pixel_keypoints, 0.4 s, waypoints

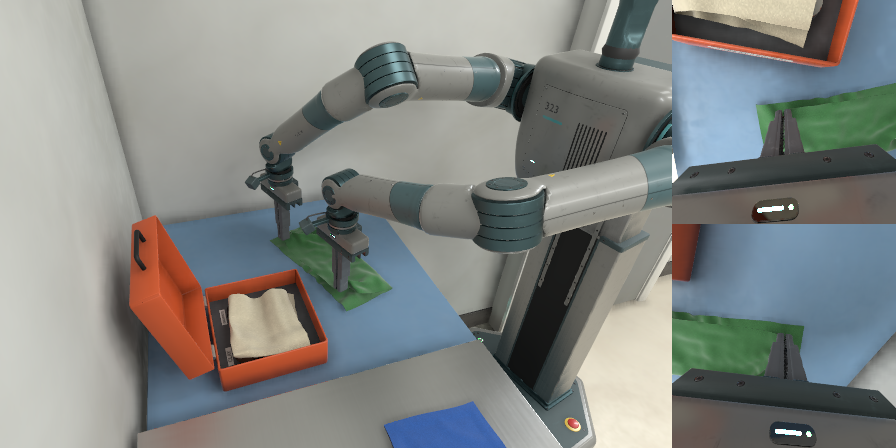R -143 27 1212, -1 82 57, -61 -46 64, 3. L 11 142 1048, -1 82 57, -61 -46 65, 4. Base. Camera 749, 2 -82 -57

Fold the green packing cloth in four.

R440465500443523502441520498 L500538499495592501503603497 B500500500
